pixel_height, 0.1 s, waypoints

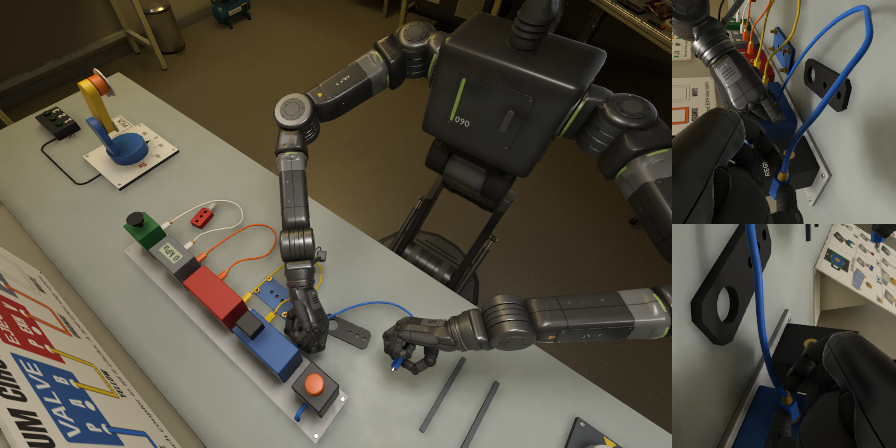R -93 754 201, -48 67 -57, 77 0 -64, 5, tips 18 34 106, 19 62 109, 6 45 62, -10 43 55, -22 42 51. L 109 694 151, -45 71 -55, 77 0 -64, 2, tips 18 -35 106, 18 -60 108, 7 -45 63, -10 -43 56, -22 -42 51. Base. Camera 796, -1 82 57, 100 1 0

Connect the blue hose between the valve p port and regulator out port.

R295345044500501500510t499492500i499506499m500499507r500499504l500498504 L394363099500499500498t502488493i502510495m500500500r499499500l501500500 B501499500
